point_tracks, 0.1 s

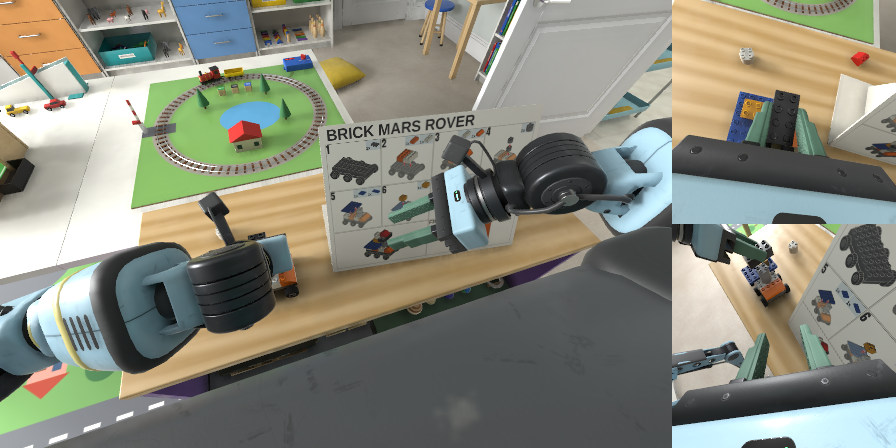R 99 9 432, -73 32 61, 13 -81 57, 41. L -137 42 470, -17 -8 98, 96 -23 15, 31. Base. Camera 545, 0 -57 -82
0: (474.1, 201.1, 0.359)
1: (396.3, 244.7, 0.414)
2: (396.2, 213.4, 0.450)
10: (246.4, 262.8, 0.352)
11: (271.4, 243.6, 0.474)
12: (242.4, 250.6, 0.466)
base: (0.000, 0.000, 0.000)

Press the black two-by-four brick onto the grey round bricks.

0: (474.0, 201.2, 0.359)
1: (396.3, 244.8, 0.414)
2: (396.1, 213.4, 0.449)
10: (249.5, 268.2, 0.357)
11: (264.6, 249.9, 0.476)
12: (253.1, 252.7, 0.473)
